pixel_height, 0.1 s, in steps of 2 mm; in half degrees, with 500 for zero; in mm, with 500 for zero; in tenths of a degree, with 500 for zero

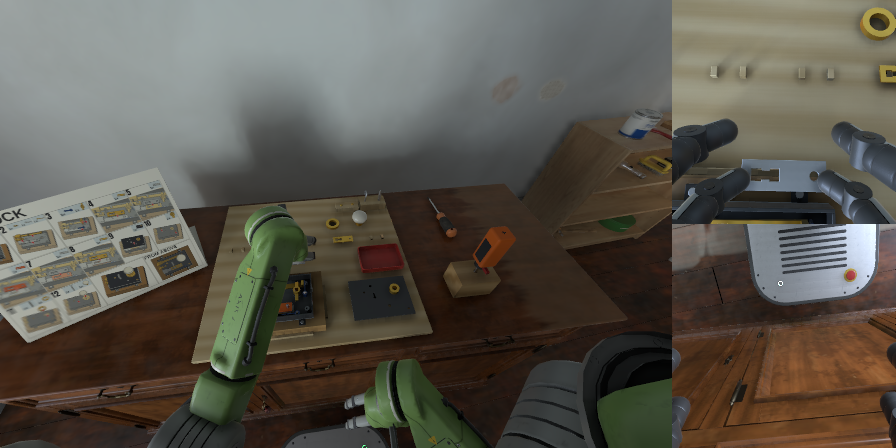R 102 715 83, 0 100 0, -100 0 -3, 126, tips 18 -74 147, 18 74 147, -18 74 147, -18 -74 147. L -114 530 397, -6 86 51, 99 0 12, 59, tips 18 37 147, 18 -37 146, -18 -31 148, -18 32 148. Base. Camera 1600, 0 73 68, 100 0 0

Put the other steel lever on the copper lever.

R380412443500500500500 L283271534498500500499t500500500i500500500m500510498r500491498 B500500500
